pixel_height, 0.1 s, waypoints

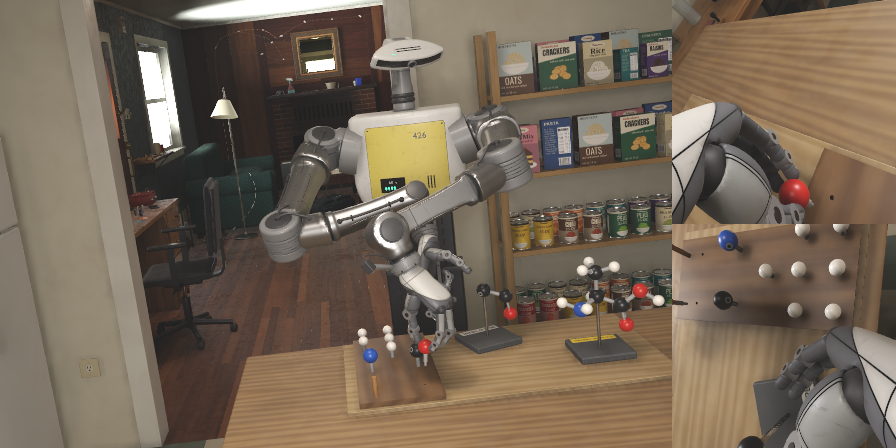R 222 501 1695, 65 37 -66, -56 82 -10, 60, tips 12 13 135, 26 89 136, 7 89 136, -11 43 71. L 117 538 1444, -15 97 17, -83 -21 51, 20, tips 16 -32 134, 26 -69 136, 7 -68 135, -11 -46 61. Base. Camera 648, -2 19 98, 99 12 0

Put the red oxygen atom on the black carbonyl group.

R456283146500499501499t500500500i500500500m500500500r500500500 L435324133526515519486t501487496i499508498m500506498r500500500 B500500500
